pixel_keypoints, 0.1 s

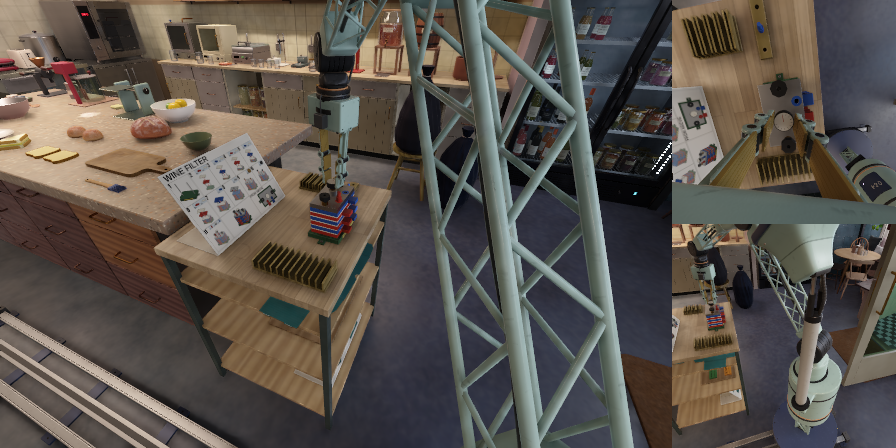R -9 -146 900, -1 80 61, 76 40 -51, 38. Base. Head -16 37. Camera 1465, 0 -80 -60

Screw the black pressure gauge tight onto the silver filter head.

R496375503492425504500434500 E501500
